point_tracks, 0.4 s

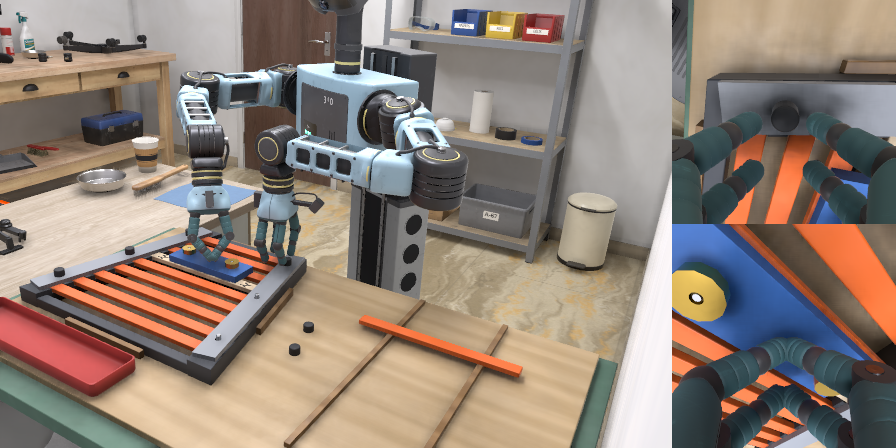R -243 59 1183, 5 100 2, 97 -6 25, 0, tips 19 -2 129, 19 6 129, -19 4 130, -19 -4 130. L -116 57 1209, -4 92 38, -31 35 -88, 27, tips 19 22 131, 19 -22 131, -19 -22 131, -19 21 131. Base. Camera 587, 4 -92 -38
0: (207.0, 192.0, 1.181)
1: (205.4, 253.8, 1.181)
2: (215.8, 253.0, 1.186)
3: (0.019, -0.002, 0.129)
4: (0.019, 0.006, 0.129)
5: (-0.019, 0.004, 0.130)
6: (-0.019, -0.004, 0.130)
10: (277.3, 195.0, 1.163)
11: (272.4, 256.3, 1.188)
12: (281.7, 247.0, 1.230)
13: (0.019, 0.022, 0.131)
14: (0.019, -0.022, 0.131)
15: (-0.019, -0.022, 0.131)
16: (-0.019, 0.021, 0.131)
base: (0.000, 0.000, 0.000)

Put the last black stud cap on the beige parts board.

0: (206.7, 197.4, 1.184)
1: (205.0, 258.9, 1.184)
2: (215.6, 258.2, 1.189)
3: (0.019, 0.033, 0.097)
4: (0.019, -0.041, 0.076)
5: (-0.019, -0.041, 0.074)
6: (-0.019, 0.041, 0.074)
10: (276.7, 199.5, 1.165)
11: (271.9, 260.5, 1.191)
12: (281.0, 251.1, 1.232)
14: (0.019, -0.021, 0.131)
15: (-0.019, -0.021, 0.131)
16: (-0.019, 0.021, 0.130)
